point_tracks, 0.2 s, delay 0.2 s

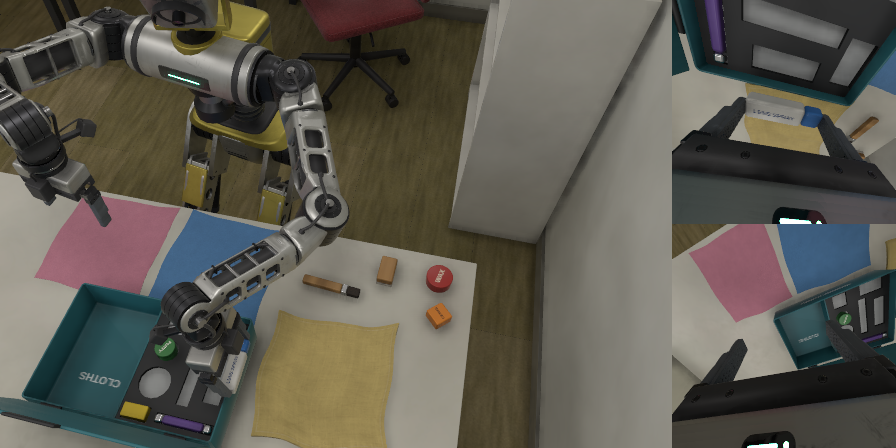R -461 -28 1020, 0 57 82, 92 32 -22, 110. L -184 250 1039, 21 59 78, 21 -80 55, 99. Base. Camera 1132, 0 -57 -82
0: (47.1, 162.7, 0.922)
1: (45.5, 195.7, 1.035)
2: (105.6, 218.7, 1.006)
10: (207.8, 331.9, 0.946)
11: (242.8, 331.4, 1.072)
12: (222.3, 393.4, 1.006)
base: (0.000, 0.000, 0.000)

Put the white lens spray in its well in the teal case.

0: (46.8, 162.9, 0.922)
1: (45.3, 195.9, 1.035)
2: (105.4, 218.9, 1.006)
10: (187.4, 338.6, 0.965)
11: (224.1, 339.2, 1.089)
12: (202.8, 397.7, 1.026)
